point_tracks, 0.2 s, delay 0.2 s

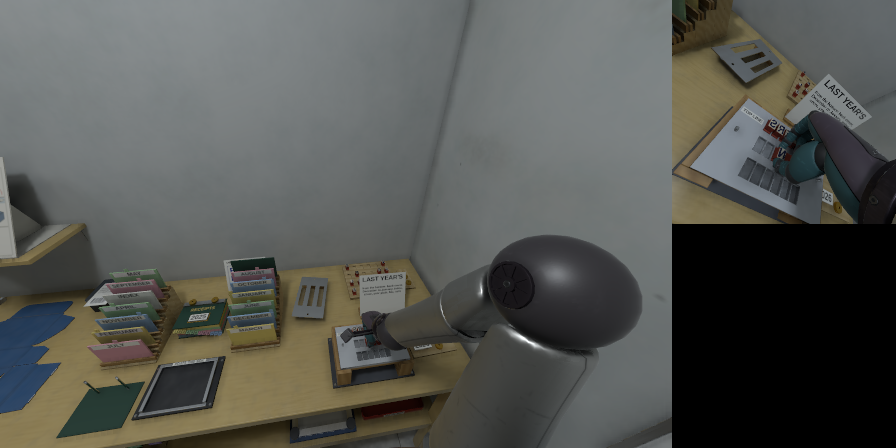R 101 360 701, 0 86 51, -13 -51 85, 5, tips 15 32 124, 16 60 125, 7 44 67, -10 42 59, -21 41 54. Base. Camera 785, 0 -84 -54
0: (370.0, 313.0, 0.640)
1: (368.2, 341.9, 0.690)
2: (366.1, 334.4, 0.711)
3: (0.015, 0.032, 0.124)
4: (0.016, 0.060, 0.125)
5: (0.007, 0.044, 0.067)
6: (-0.010, 0.042, 0.059)
7: (-0.021, 0.041, 0.054)
base: (0.000, 0.000, 0.000)

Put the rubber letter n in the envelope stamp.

0: (369.9, 313.2, 0.640)
1: (368.0, 341.9, 0.691)
2: (366.1, 334.8, 0.711)
5: (0.007, 0.044, 0.066)
6: (-0.010, 0.043, 0.058)
7: (-0.022, 0.041, 0.053)
